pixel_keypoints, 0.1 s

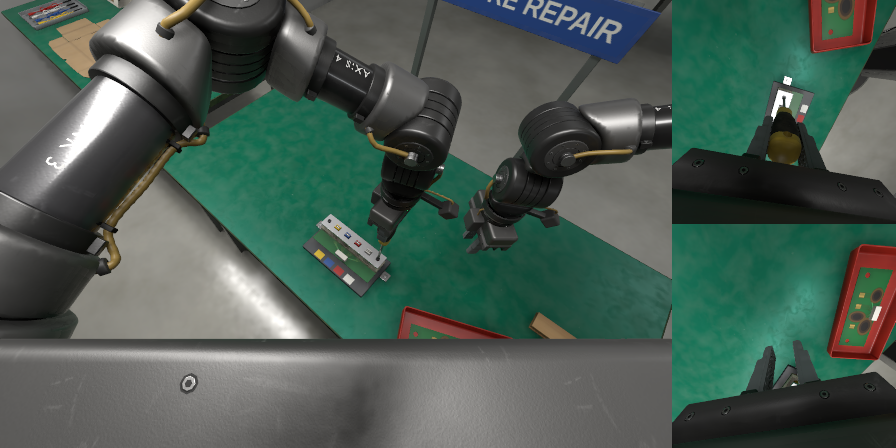R 299 39 628, 0 50 87, 0 87 -50, 26. L 109 12 595, 0 50 87, -63 68 -39, 31. Base. Head 0 60. Camera 1526, 0 -50 -87

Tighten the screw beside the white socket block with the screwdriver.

R659482501 L562457501549512510552500491 B500500500
